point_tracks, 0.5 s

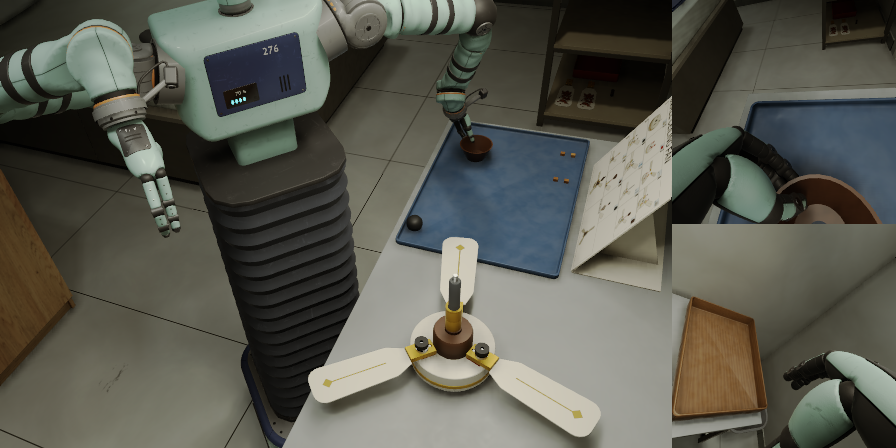R -228 -26 844, 10 74 67, 38 60 -71, 81, tips 13 -10 103, 18 89 104, 3 90 105. L 389 -249 1842, 50 79 34, 16 30 -94, 8, tips 13 -28 104, 18 -50 105, 4 -48 105. Base. Camera 1938, -10 -73 -67
0: (135.5, 127.6, 0.763)
1: (156.4, 182.2, 0.880)
2: (170.5, 225.9, 0.808)
3: (0.013, -0.010, 0.103)
4: (0.018, 0.089, 0.104)
5: (0.003, 0.090, 0.105)
10: (451.0, 101.7, 1.801)
11: (471.0, 138.1, 1.829)
12: (467.5, 136.4, 1.856)
13: (0.013, -0.028, 0.104)
14: (0.018, -0.050, 0.105)
15: (0.004, -0.048, 0.105)
base: (0.000, 0.000, 0.000)

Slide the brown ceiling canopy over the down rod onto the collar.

0: (135.6, 127.6, 0.763)
1: (156.4, 182.2, 0.880)
2: (170.5, 225.9, 0.808)
10: (450.9, 100.3, 1.799)
11: (470.5, 136.5, 1.830)
12: (468.0, 135.3, 1.849)
13: (0.013, -0.030, 0.105)
14: (0.018, -0.042, 0.105)
15: (0.004, -0.044, 0.105)
